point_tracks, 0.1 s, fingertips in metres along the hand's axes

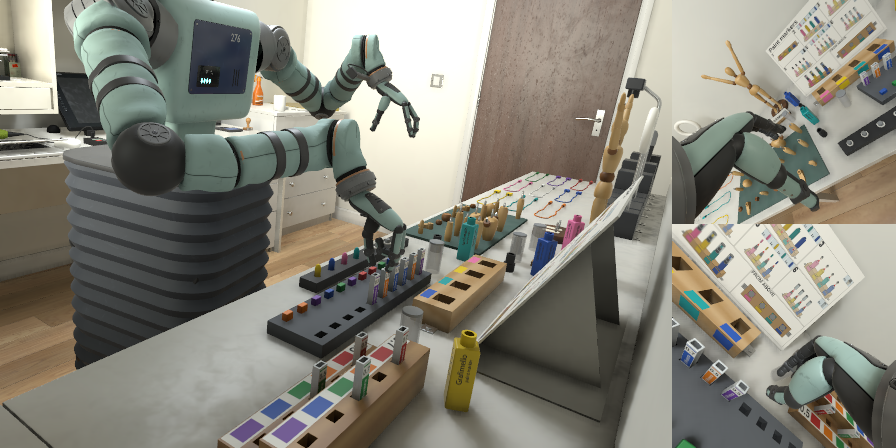R 71 62 804, -9 95 29, 82 24 -52, 8, tips 13 25 104, 13 55 105, 6 36 62. L 137 -228 1226, -10 95 29, -91 -21 36, 81, tips 13 10 103, 18 -89 104, 3 -90 105. Base. Camera 396, 10 -95 -29
0: (389.2, 188.9, 0.769)
1: (372.2, 259.4, 0.812)
2: (387.5, 264.4, 0.797)
3 thumb: (0.013, 0.025, 0.104)
4 index: (0.013, 0.055, 0.105)
5 middle: (0.006, 0.036, 0.062)
10: (398.2, 78.3, 1.191)
11: (372.1, 126.6, 1.244)
12: (411.4, 132.3, 1.208)
13 thumb: (0.013, 0.010, 0.103)
14 index: (0.018, -0.089, 0.104)
15 middle: (0.003, -0.090, 0.105)
base: (0.000, 0.000, 0.000)

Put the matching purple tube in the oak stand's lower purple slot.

0: (385.4, 190.7, 0.802)
1: (369.1, 258.4, 0.844)
2: (383.8, 263.2, 0.830)
3 thumb: (0.013, 0.024, 0.104)
4 index: (0.013, 0.054, 0.105)
5 middle: (0.006, 0.037, 0.062)
10: (398.1, 78.4, 1.192)
11: (372.2, 126.7, 1.245)
12: (411.5, 132.3, 1.208)
